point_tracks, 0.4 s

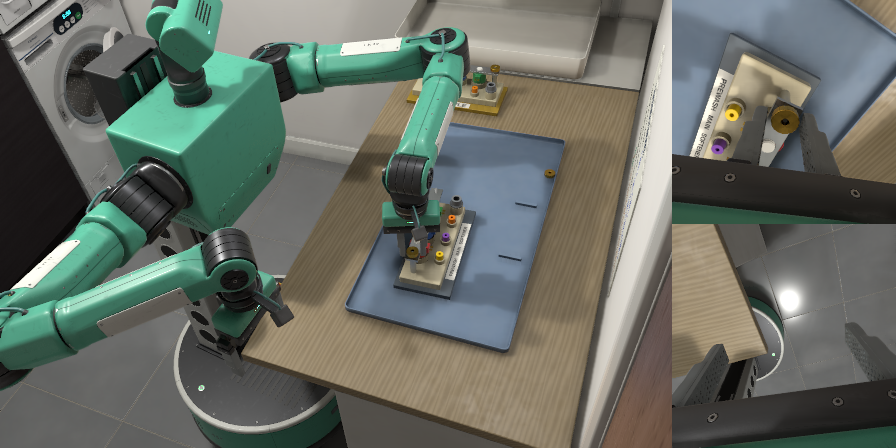R -129 193 1109, 12 68 72, -49 67 -56, 110. L 160 52 1385, 12 69 72, -99 3 13, 31. Base. Camera 1161, -12 -68 -72
0: (241.8, 295.7, 1.022)
1: (278.5, 310.2, 1.145)
2: (234.9, 370.2, 1.073)
10: (409.7, 207.5, 1.299)
11: (399.5, 248.4, 1.388)
12: (424.3, 247.7, 1.382)
base: (0.000, 0.000, 0.000)

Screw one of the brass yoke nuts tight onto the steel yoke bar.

0: (241.6, 295.7, 1.022)
1: (278.4, 310.3, 1.145)
2: (234.7, 370.3, 1.072)
10: (409.7, 207.8, 1.298)
11: (399.9, 251.0, 1.383)
12: (423.7, 245.5, 1.385)
